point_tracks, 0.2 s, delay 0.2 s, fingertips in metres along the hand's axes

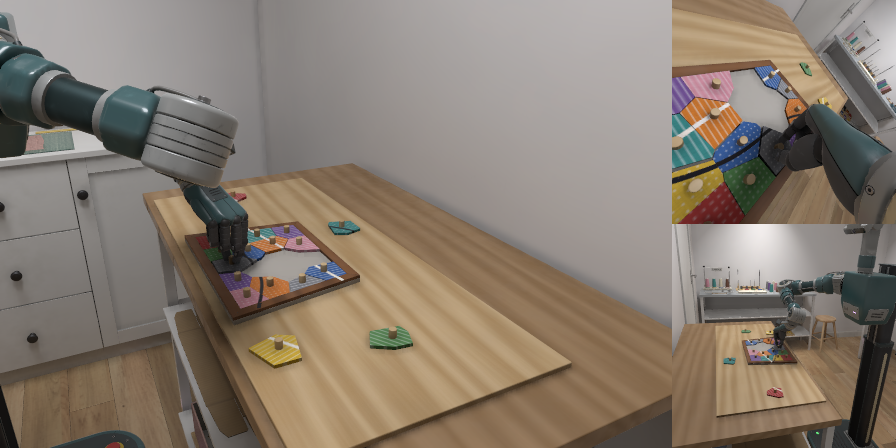R -187 56 976, 2 93 36, 78 21 -58, 1, tips 15 35 125, 16 58 126, 6 44 69, -10 41 62, -21 40 55. Base. Camera 460, -1 -93 -38
0: (224.2, 190.3, 0.933)
1: (226.7, 252.7, 0.982)
2: (234.6, 255.5, 0.970)
3 thumb: (0.015, 0.035, 0.125)
4 index: (0.016, 0.058, 0.126)
5 middle: (0.006, 0.044, 0.069)
6 ring: (-0.010, 0.041, 0.062)
7 little: (-0.021, 0.040, 0.055)
base: (0.000, 0.000, 0.000)

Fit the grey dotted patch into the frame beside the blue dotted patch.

0: (223.2, 191.1, 0.935)
1: (225.9, 253.4, 0.984)
2: (233.4, 256.1, 0.972)
3 thumb: (0.016, 0.040, 0.124)
4 index: (0.017, 0.053, 0.125)
5 middle: (0.006, 0.044, 0.070)
7 little: (-0.021, 0.040, 0.056)
